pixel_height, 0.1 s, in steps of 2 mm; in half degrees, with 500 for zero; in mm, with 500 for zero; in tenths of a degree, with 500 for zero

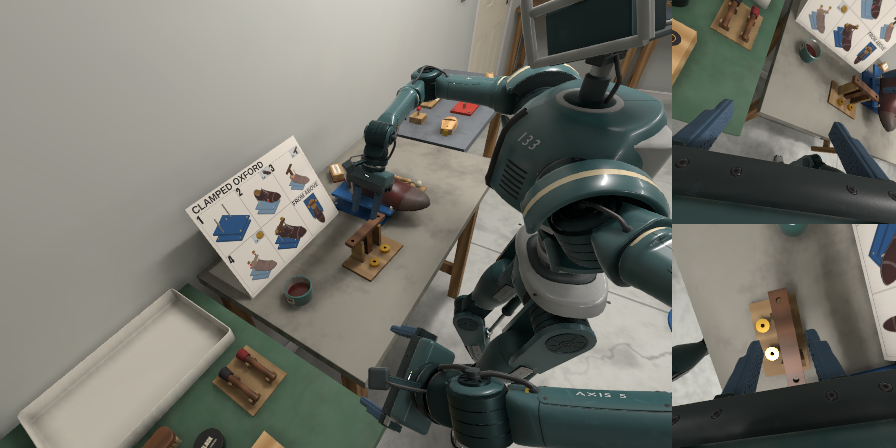R 21 624 744, -23 94 -27, -77 -1 64, 50. L 27 557 273, -43 68 59, 48 -38 79, 110. Base. Camera 1634, -6 66 74, 100 9 0

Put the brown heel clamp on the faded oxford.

R364213500500500500500 L383365539
